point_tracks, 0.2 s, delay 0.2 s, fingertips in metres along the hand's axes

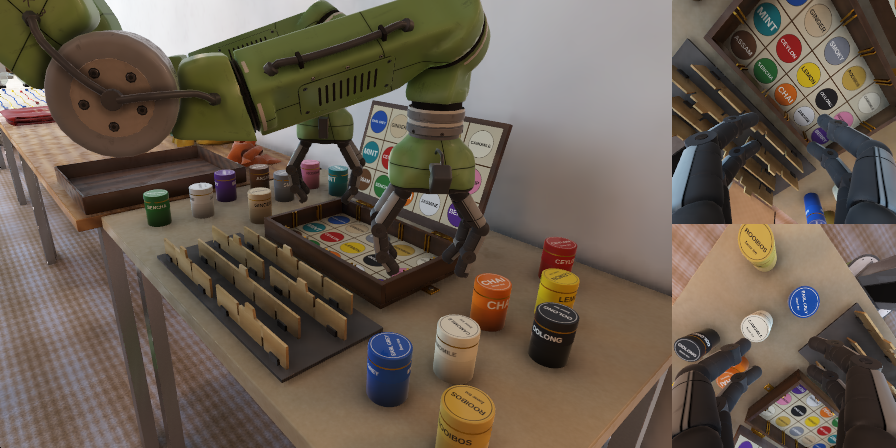R 103 41 558, -2 92 39, -100 -4 4, 63, tips 18 -44 147, 18 35 147, -18 35 147, -18 -35 147. L -19 -56 805, -1 92 39, 100 3 -4, 65, tips 18 45 147, 18 -36 147, -18 -36 147, -18 36 147. Base. Camera 1189, 1 -92 -39
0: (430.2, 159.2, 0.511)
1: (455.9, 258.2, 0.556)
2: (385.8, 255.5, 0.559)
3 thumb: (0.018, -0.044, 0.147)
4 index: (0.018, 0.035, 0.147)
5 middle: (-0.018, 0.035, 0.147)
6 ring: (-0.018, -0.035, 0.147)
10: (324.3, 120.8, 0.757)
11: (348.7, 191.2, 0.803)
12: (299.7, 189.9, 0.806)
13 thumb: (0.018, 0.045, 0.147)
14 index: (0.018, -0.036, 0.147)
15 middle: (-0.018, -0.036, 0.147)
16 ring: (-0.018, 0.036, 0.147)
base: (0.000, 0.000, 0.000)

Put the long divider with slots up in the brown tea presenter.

0: (417.0, 167.9, 0.548)
1: (427.7, 256.5, 0.601)
2: (391.1, 261.0, 0.588)
3 thumb: (0.018, -0.027, 0.147)
4 index: (0.018, 0.017, 0.147)
5 middle: (-0.018, 0.017, 0.147)
6 ring: (-0.018, -0.017, 0.147)
10: (308.0, 137.6, 0.751)
11: (323.1, 205.7, 0.805)
12: (293.9, 208.2, 0.792)
13 thumb: (0.018, 0.027, 0.147)
14 index: (0.018, -0.017, 0.147)
15 middle: (-0.018, -0.017, 0.147)
16 ring: (-0.018, 0.017, 0.147)
